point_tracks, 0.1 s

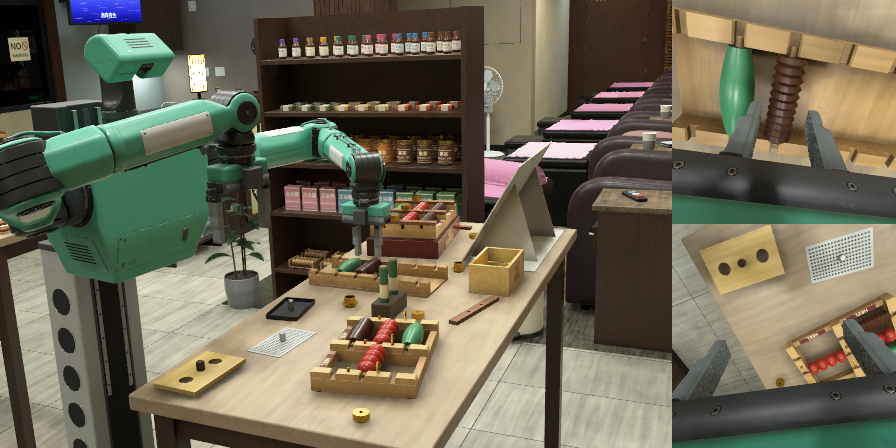R -167 8 1399, 5 97 24, 58 -22 78, 110. L 79 67 1920, 5 97 24, 89 7 -45, 42. Base. Camera 608, -5 -97 -24
0: (236.4, 161.2, 1.370)
1: (216.1, 236.1, 1.348)
2: (265.1, 219.6, 1.450)
10: (365.2, 202.7, 1.892)
11: (378.7, 251.5, 1.907)
12: (355.7, 249.4, 1.934)
base: (0.000, 0.000, 0.000)

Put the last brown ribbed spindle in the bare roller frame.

0: (236.4, 161.2, 1.370)
1: (216.1, 236.2, 1.348)
2: (265.1, 219.6, 1.450)
10: (365.1, 203.7, 1.892)
11: (378.5, 252.5, 1.907)
12: (355.5, 250.4, 1.935)
